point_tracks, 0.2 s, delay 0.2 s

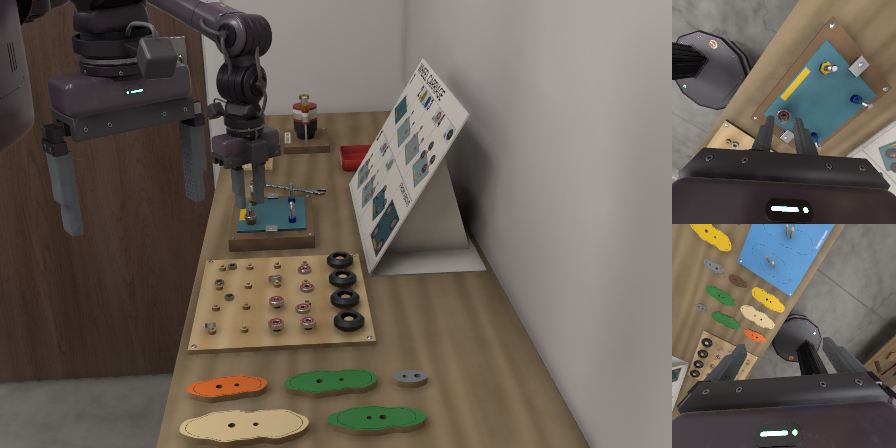R -181 -19 712, 2 92 39, -77 26 -59, 110. L -152 -45 1384, 2 92 39, 78 -26 57, 28. Base. Camera 571, -2 -92 -39
0: (118.8, 69.9, 0.665)
1: (197.6, 184.7, 0.750)
2: (66.4, 220.3, 0.674)
10: (244.4, 132.2, 1.336)
11: (260.2, 194.5, 1.397)
12: (237.4, 201.0, 1.370)
base: (0.000, 0.000, 0.000)

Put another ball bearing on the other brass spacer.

0: (118.8, 70.1, 0.665)
1: (197.7, 184.8, 0.750)
2: (66.4, 220.5, 0.674)
10: (263.6, 129.4, 1.274)
11: (279.9, 195.2, 1.333)
12: (255.1, 201.2, 1.310)
